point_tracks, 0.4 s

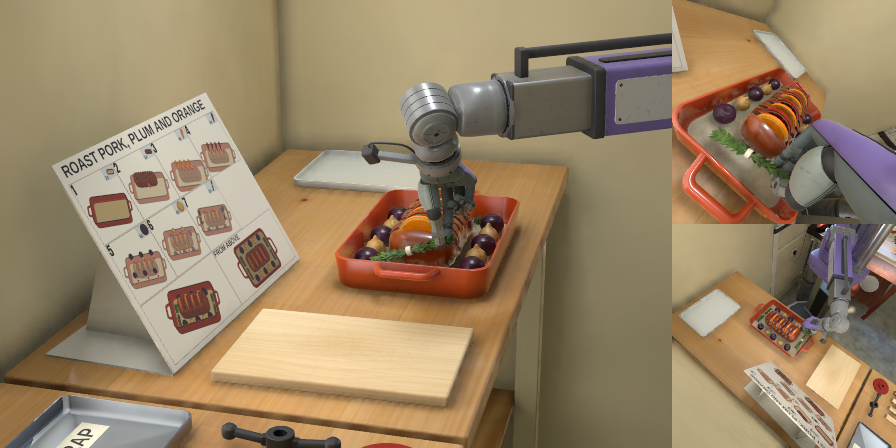R 153 18 1636, 10 96 26, 23 -28 93, 11, tips 14 34 122, 23 60 122, 6 60 123, -8 29 64, -17 31 56. Base. Camera 648, -2 -94 -33
0: (433.3, 155.1, 1.605)
1: (438.0, 238.5, 1.621)
2: (441.1, 232.3, 1.650)
3: (0.014, 0.034, 0.122)
4: (0.023, 0.060, 0.122)
5: (0.006, 0.060, 0.123)
6: (-0.008, 0.029, 0.064)
7: (-0.017, 0.031, 0.056)
base: (0.000, 0.000, 0.000)

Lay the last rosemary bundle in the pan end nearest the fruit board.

0: (433.1, 169.4, 1.613)
1: (438.3, 251.1, 1.634)
2: (440.3, 247.0, 1.653)
3: (0.015, 0.044, 0.119)
4: (0.023, 0.057, 0.121)
5: (0.006, 0.054, 0.120)
6: (-0.008, 0.029, 0.063)
7: (-0.016, 0.031, 0.057)
